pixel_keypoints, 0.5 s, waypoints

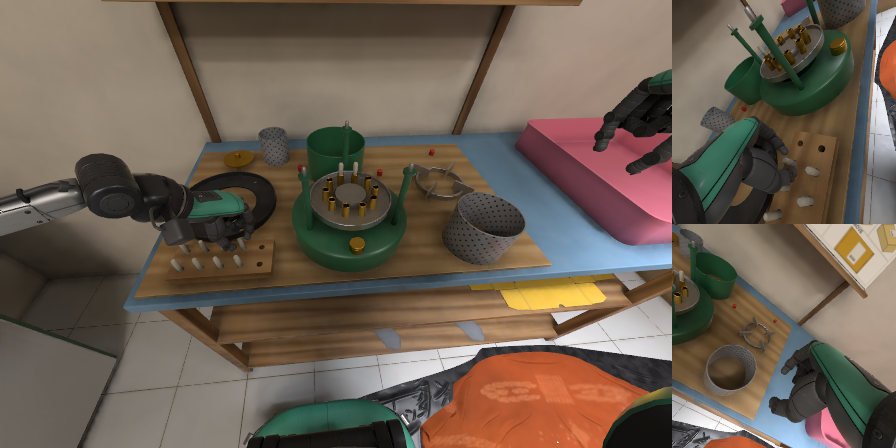R 395 -99 331, -2 66 75, -9 -75 66, 24, tips 15 20 125, 15 73 126, 7 43 74, -10 40 66, -21 39 59. L -194 32 476, -1 67 75, -64 57 -52, 10, tips 16 -29 125, 15 -65 125, 7 -43 74, -10 -40 66, -21 -39 60. Base. Head -6 40. Camera 448, 2 -66 -75

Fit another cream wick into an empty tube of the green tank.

R875235500795405505769381496t500500500i500500500m500500500r500500500l500500500 L383457510399528512408519504t499495500i500504500m500500499r500500500l500500500 B500500500 E500500
